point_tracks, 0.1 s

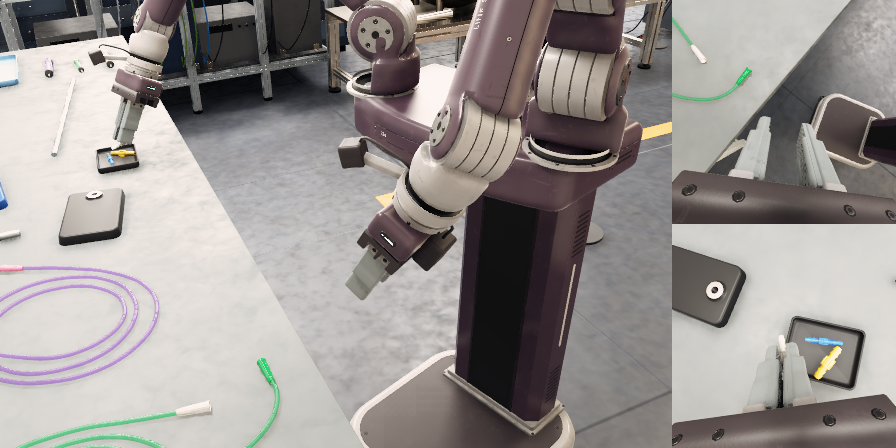R -414 -171 1260, -32 93 17, -69 -36 64, 8. L 38 58 724, -37 60 71, 60 -43 67, 30. Base. Camera 570, -4 -85 -53
0: (139.1, 75.3, 1.239)
1: (125.7, 136.9, 1.251)
2: (118.9, 133.1, 1.269)
10: (418.8, 209.4, 0.638)
11: (381.4, 264.3, 0.741)
12: (356.1, 286.1, 0.707)
base: (0.000, 0.000, 0.000)

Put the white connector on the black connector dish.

0: (139.0, 81.1, 1.257)
1: (123.9, 140.9, 1.274)
2: (119.6, 137.9, 1.287)
10: (418.2, 209.7, 0.638)
11: (381.2, 264.4, 0.741)
12: (355.7, 286.2, 0.707)
